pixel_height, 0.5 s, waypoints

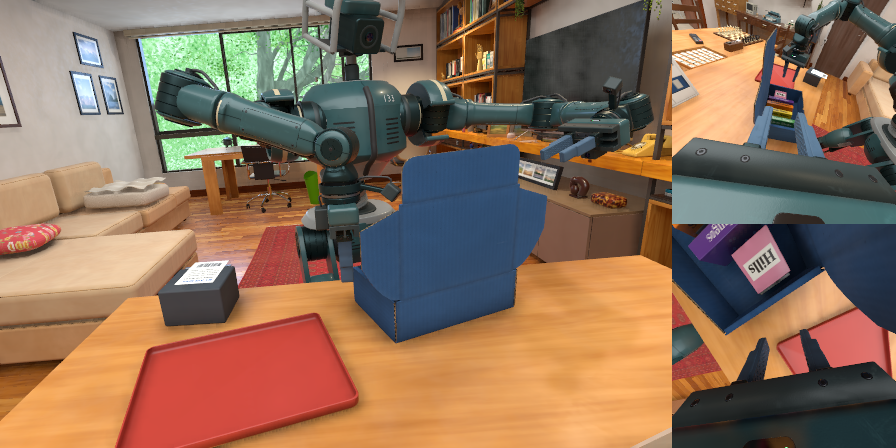R -2 264 610, 0 100 -2, 4 -2 -100, 44. L 414 111 733, -89 30 -34, -36 -1 93, 32. Base. Camera 377, -2 29 96, 100 7 0

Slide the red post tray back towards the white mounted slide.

R258280110500562500487 L555153266
